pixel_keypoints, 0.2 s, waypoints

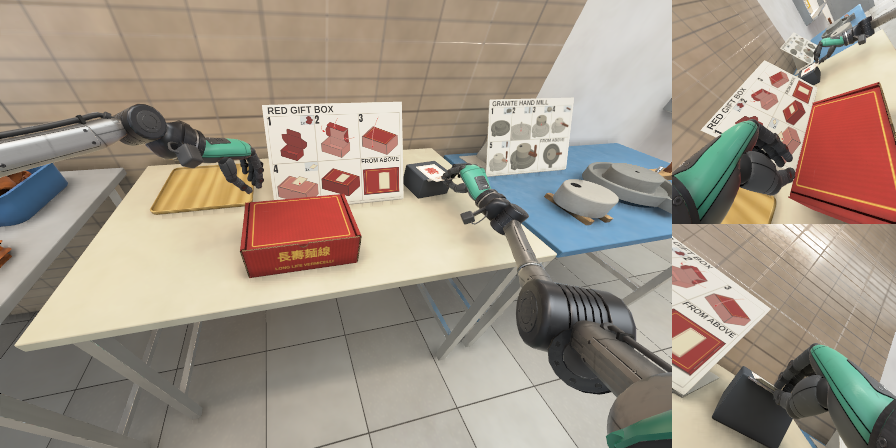R 345 -143 761, -29 -17 94, -13 -97 -22, 0, tips 15 39 124, 20 50 124, 3 51 125, -13 49 122, -27 49 110. L -189 -87 549, 13 61 78, -67 64 -38, 7, tips 15 -36 125, 21 -58 125, 4 -58 126, -12 -59 122, -28 -61 109. Base. Head -12 32. Camera 468, 3 -75 -66

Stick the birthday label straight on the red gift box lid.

R644418474611425478611416478t502515495i500494497m501495498r501496498l500500500 L390371500410447498422435502t500500500i500500500m500500500r500500500l500500500 B500500500
